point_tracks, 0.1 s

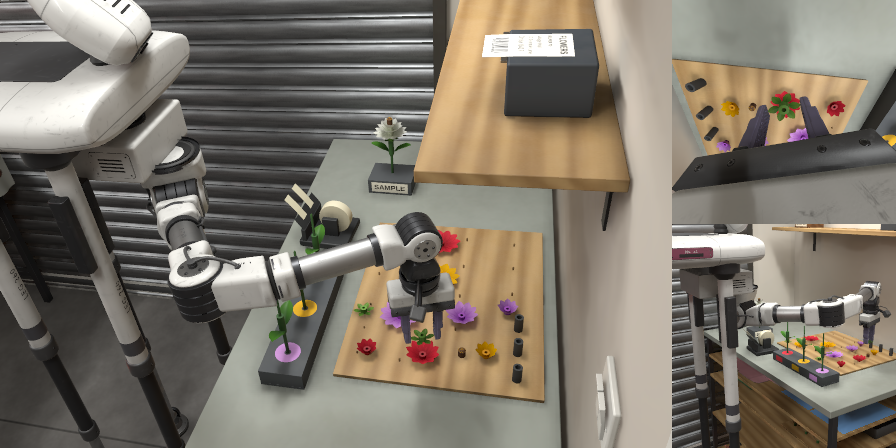R 158 200 1172, 11 80 59, -99 14 -1, 44. Base. Camera 997, -10 -80 -60
0: (419.0, 283.6, 1.101)
1: (438.3, 329.9, 1.172)
2: (403.8, 334.8, 1.172)
base: (0.000, 0.000, 0.000)

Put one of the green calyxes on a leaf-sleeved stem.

0: (388.8, 271.4, 1.096)
1: (408.8, 318.0, 1.168)
2: (375.5, 323.5, 1.166)
